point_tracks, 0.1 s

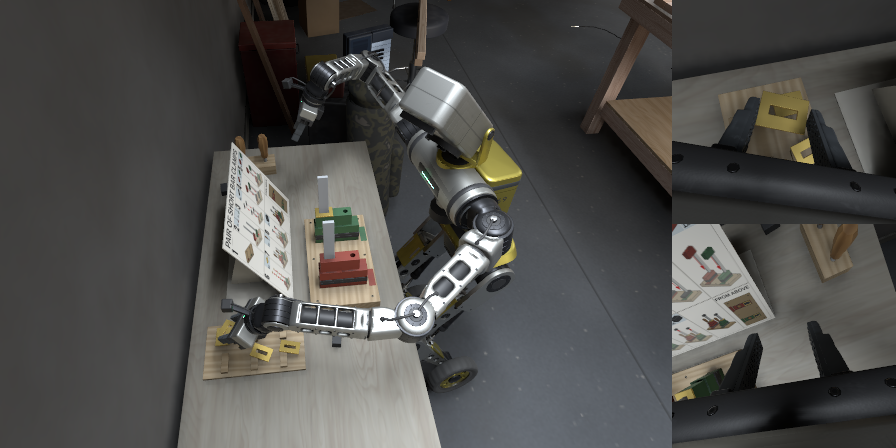R -122 -289 1404, -42 60 68, 4 -74 67, 49. L -261 257 1106, -65 31 69, 35 -69 64, 51. Base. Camera 1102, -1 -68 -74
0: (310.4, 100.0, 1.322)
1: (294.7, 137.0, 1.381)
2: (296.9, 123.8, 1.427)
10: (254.8, 319.9, 1.023)
11: (236.0, 315.9, 1.128)
12: (221.7, 340.1, 1.083)
base: (0.000, 0.000, 0.000)

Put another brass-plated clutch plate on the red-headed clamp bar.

0: (310.5, 100.0, 1.322)
1: (294.8, 136.9, 1.381)
2: (297.0, 123.7, 1.427)
10: (260.3, 304.5, 1.007)
11: (245.3, 299.5, 1.118)
12: (229.3, 317.9, 1.082)
